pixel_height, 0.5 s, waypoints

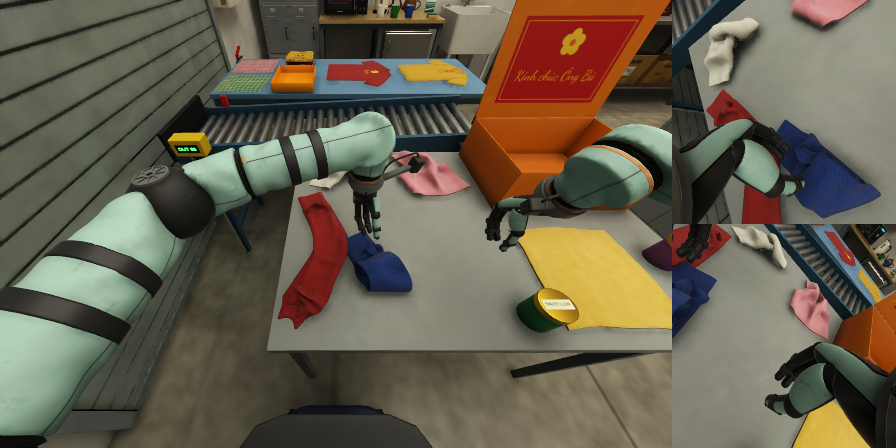R 315 356 255, 0 95 -31, 0 31 95, 20, tips 13 23 105, 18 56 105, 4 56 105. L 77 386 301, 22 79 -57, 27 -61 -74, 33, tips 13 -17 105, 18 -62 105, 3 -62 105. Base. Head 0 36. Camera 476, 0 77 64, 100 0 0

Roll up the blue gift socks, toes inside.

R498239119500500500499t500499500i500500500m500500500 L388258099559521516507t500504500i500497500m500497500
